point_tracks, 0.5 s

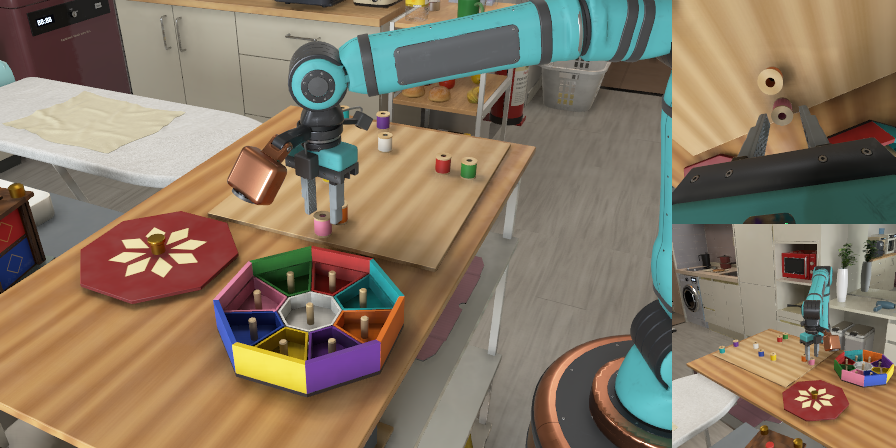R -21 -22 1058, 3 86 52, 79 30 -54, 43. Base. Camera 579, -2 -86 -52
0: (319.5, 141.2, 0.996)
1: (307.6, 203.8, 1.075)
2: (337.5, 215.1, 1.041)
base: (0.000, 0.000, 0.000)

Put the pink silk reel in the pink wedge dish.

0: (319.0, 146.0, 1.002)
1: (307.1, 207.9, 1.081)
2: (336.9, 219.2, 1.048)
